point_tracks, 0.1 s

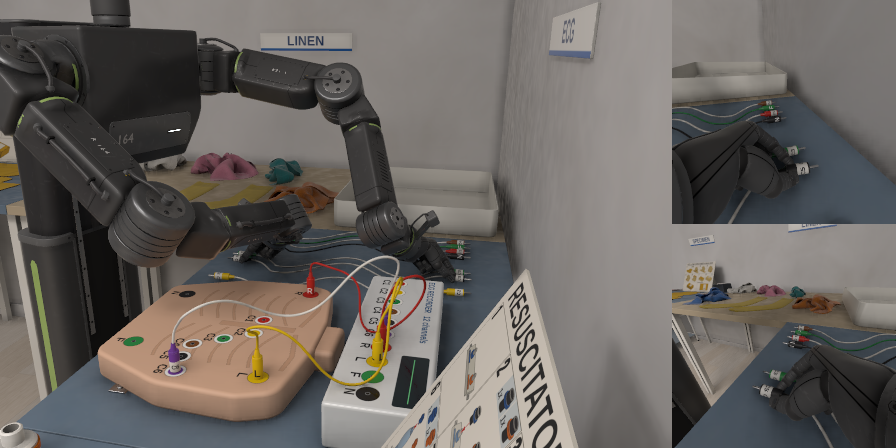R -190 70 1168, -64 67 36, 20 -30 93, 1, tips 14 30 104, 13 50 105, 5 37 53, -8 35 48, -18 34 44. L 221 100 1079, 64 76 10, -20 30 -93, 1, tips 14 -30 104, 16 -49 106, 6 -38 53, -8 -35 48, -18 -34 44. Base. Camera 431, 0 -95 -30
0: (279.5, 217.5, 1.125)
1: (243.0, 258.0, 1.158)
2: (246.4, 254.5, 1.177)
3: (0.014, 0.030, 0.104)
4: (0.013, 0.050, 0.105)
5: (0.005, 0.037, 0.053)
6: (-0.008, 0.035, 0.048)
7: (-0.018, 0.034, 0.044)
10: (410.0, 227.6, 1.067)
11: (448.9, 276.6, 1.069)
12: (449.0, 272.5, 1.088)
13: (0.014, -0.030, 0.104)
14: (0.016, -0.049, 0.106)
15: (0.006, -0.038, 0.053)
16: (-0.008, -0.035, 0.048)
17: (-0.018, -0.034, 0.044)
base: (0.000, 0.000, 0.000)

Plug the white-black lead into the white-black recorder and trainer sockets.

0: (279.6, 217.7, 1.125)
1: (243.1, 258.2, 1.159)
2: (246.4, 254.8, 1.177)
3: (0.015, 0.045, 0.098)
4: (0.016, 0.036, 0.100)
7: (-0.018, 0.034, 0.043)
10: (410.2, 227.1, 1.066)
11: (449.0, 276.1, 1.069)
12: (449.1, 272.2, 1.088)
13: (0.014, -0.043, 0.099)
14: (0.015, -0.036, 0.100)
17: (-0.018, -0.035, 0.043)
